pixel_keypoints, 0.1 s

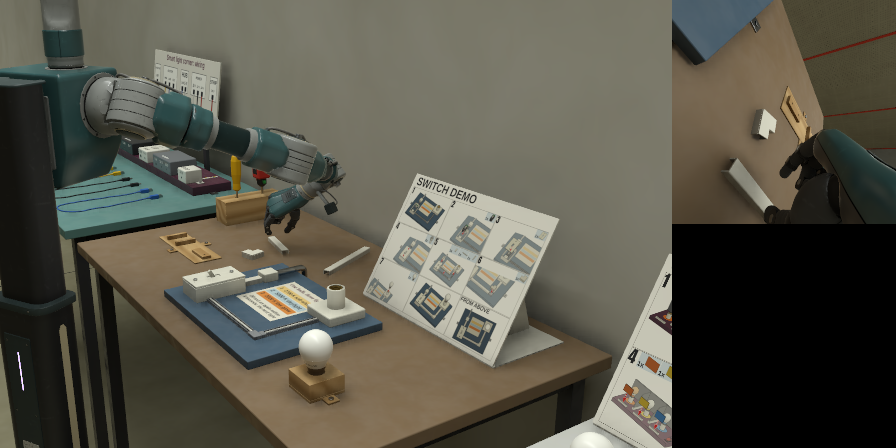R -152 17 2091, -20 65 73, -93 11 -35, 20, tips 15 23 125, 15 71 125, 7 43 74, -10 40 66, -21 39 60. Base. Camera 688, -1 -95 -31

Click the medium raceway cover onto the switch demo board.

R449462501451507501434510499t500500500i500501500m500500499r500500500l500500500 B500500500
